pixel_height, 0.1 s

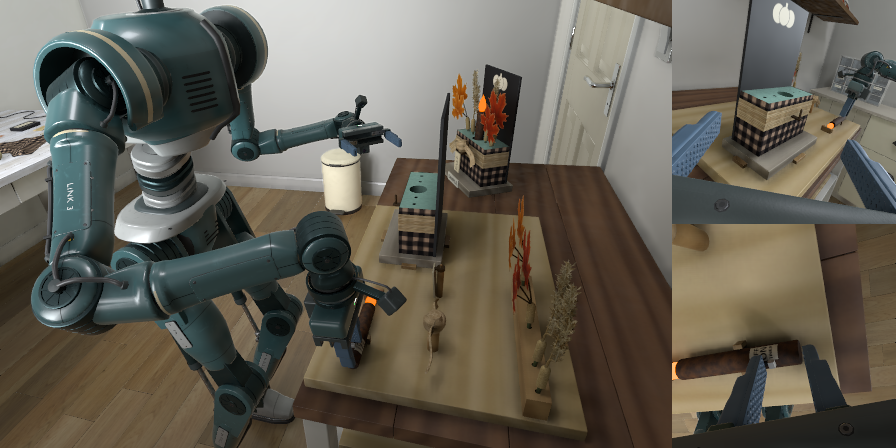R -9 490 469, 12 99 12, -27 15 -95, 35. L 75 381 1023, 34 -1 -94, -94 1 -34, 110. Base. Camera 545, -3 50 86, 100 7 0

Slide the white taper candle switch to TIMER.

R350346055500500500501 L375146164 B500500500
